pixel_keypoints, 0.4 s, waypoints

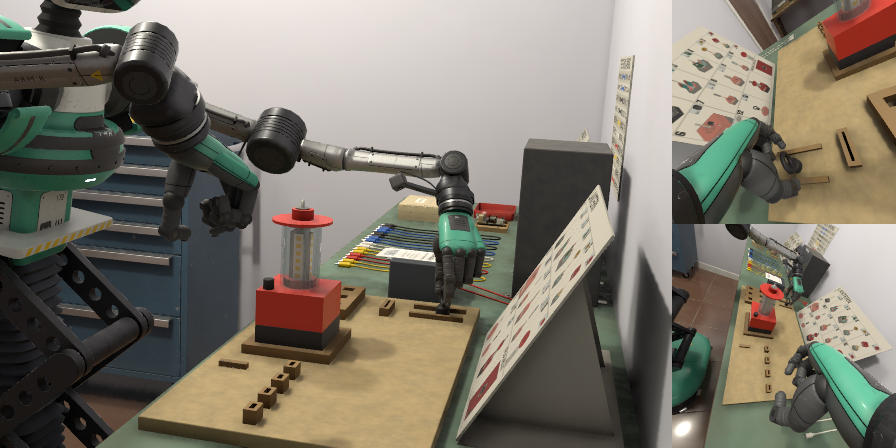R -148 19 929, -17 94 30, 67 -11 73, 15, tips 18 26 107, 17 68 108, 6 44 74, -10 41 66, -22 39 60. L 182 116 1443, -11 98 18, -9 -19 98, 32, tips 15 -14 124, 15 -79 125, 6 -44 75, -10 -40 66, -22 -39 60. Base. Camera 438, 4 -98 -19

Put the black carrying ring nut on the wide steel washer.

R377365500349528498378522501t500500500i500500500m500500500r500500499l500499499 L616498501603596498608607503t500495500i500506500m500501500r500500500l501500500 B500501500
